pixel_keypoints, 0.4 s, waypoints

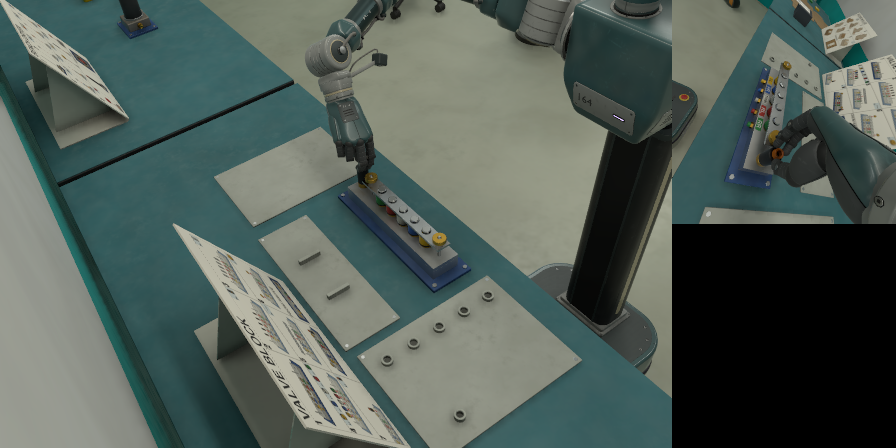R 53 -130 1276, 10 70 71, 33 65 -69, 13, tips 15 29 124, 24 59 126, 6 55 126, -10 43 56, -22 42 51. Base. Camera 1733, -11 -70 -71

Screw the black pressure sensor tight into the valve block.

R521334500515403496535407503t501498501i500509499m501512499r500498506l501498506 B500500500
